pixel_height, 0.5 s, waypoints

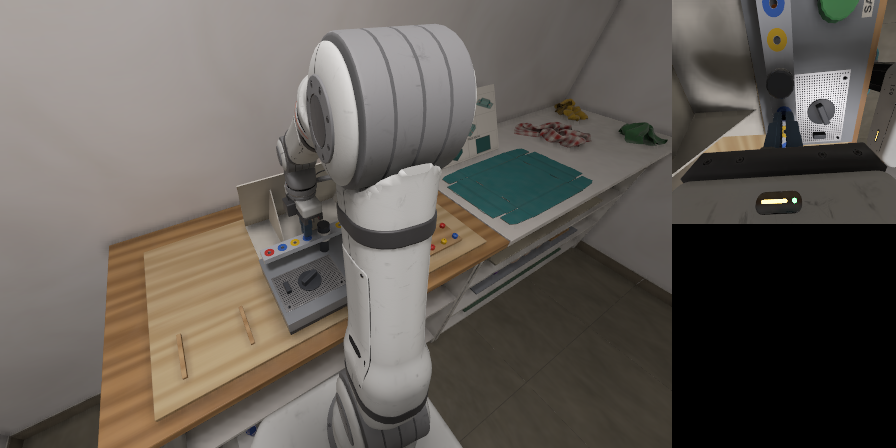R -76 493 497, 1 100 2, 49 1 -87, 5. Base. Camera 660, 0 69 73, 100 0 0

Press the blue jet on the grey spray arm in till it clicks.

R306235145505500492503
